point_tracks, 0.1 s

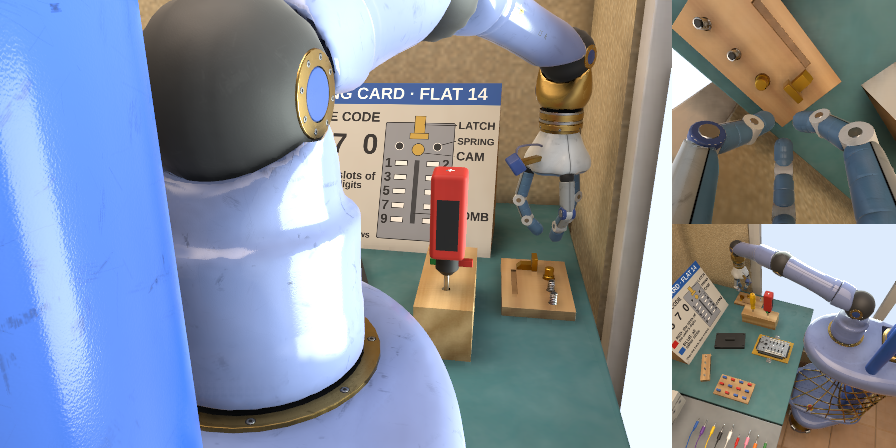R 323 5 940, 4 93 36, -7 -36 93, 20, tips 0 -18 147, 16 9 147, -16 9 147. Base. Camera 1197, -4 -93 -36
0: (557.0, 148.4, 0.896)
1: (555.1, 231.1, 0.921)
2: (544.7, 221.5, 0.958)
3: (0.000, -0.018, 0.147)
4: (0.016, 0.009, 0.147)
5: (-0.016, 0.009, 0.147)
base: (0.000, 0.000, 0.000)

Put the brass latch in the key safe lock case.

0: (551.7, 147.9, 0.898)
1: (553.5, 230.1, 0.923)
2: (536.6, 221.3, 0.959)
3: (0.000, -0.018, 0.146)
